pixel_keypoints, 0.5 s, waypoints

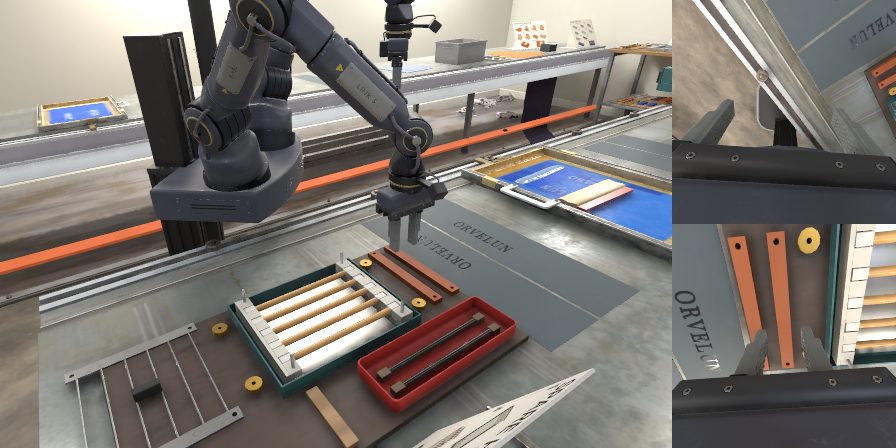R 137 35 846, 3 88 48, -84 28 -47, 37. L 156 -350 1075, 3 88 48, -13 48 -87, 110. Base. Camera 544, -3 -88 -48

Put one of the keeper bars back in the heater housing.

R567497547575564544554578546 L561221500 B500500500
